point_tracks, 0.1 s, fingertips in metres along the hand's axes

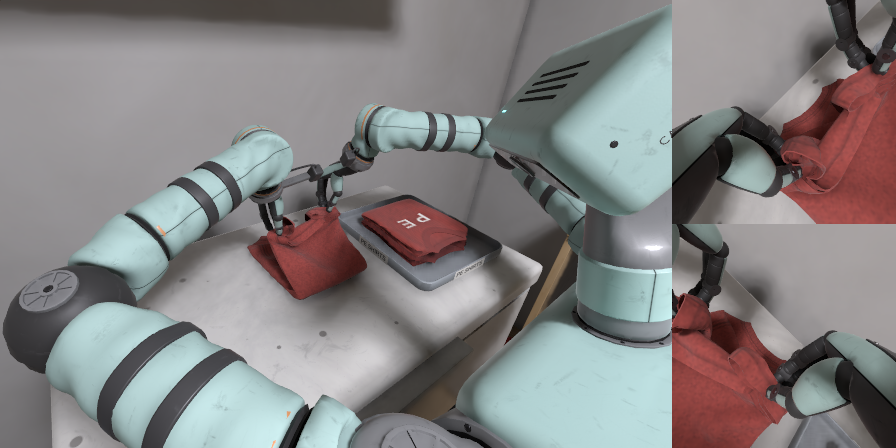R -15 -35 711, -10 94 33, -70 -30 64, 0, tips 15 37 102, 17 50 106, 5 48 105. L -114 11 648, 16 85 49, 48 37 -80, 0, tips 14 -35 103, 18 -47 104, 3 -48 103. Base. Camera 447, 5 -86 -51
0: (333.1, 150.0, 0.671)
1: (331.1, 208.0, 0.704)
2: (324.7, 205.5, 0.717)
3 thumb: (0.015, 0.037, 0.102)
4 index: (0.017, 0.050, 0.106)
5 middle: (0.005, 0.048, 0.105)
10: (259.8, 171.6, 0.589)
11: (278.4, 230.9, 0.640)
12: (274.9, 226.9, 0.656)
13 thumb: (0.014, -0.035, 0.103)
14 index: (0.018, -0.047, 0.104)
15 middle: (0.003, -0.048, 0.103)
base: (0.000, 0.000, 0.000)

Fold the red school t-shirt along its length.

0: (327.4, 153.7, 0.690)
1: (327.7, 210.5, 0.719)
2: (321.4, 208.5, 0.732)
3 thumb: (0.018, 0.067, 0.084)
4 index: (0.016, 0.024, 0.093)
5 middle: (0.004, 0.036, 0.099)
10: (256.3, 174.7, 0.604)
11: (276.2, 232.9, 0.651)
12: (272.9, 229.4, 0.667)
13 thumb: (0.015, -0.051, 0.096)
14 index: (0.017, -0.035, 0.099)
15 middle: (0.003, -0.045, 0.103)
